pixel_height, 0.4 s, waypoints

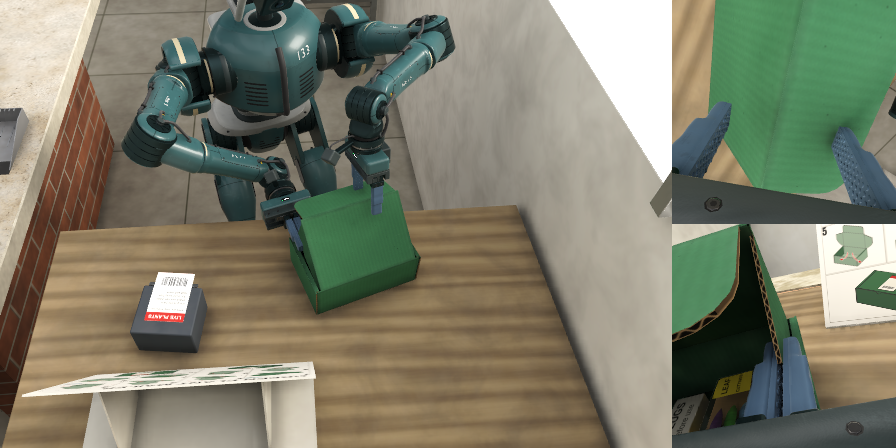R -52 958 733, 36 6 -93, -93 3 -36, 2. L 81 869 790, 7 98 -17, -37 18 91, 80. Base. Camera 1061, 2 77 63, 100 -2 0

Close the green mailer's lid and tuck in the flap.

R301243103502500500498 L371214163491500496491 B500500500
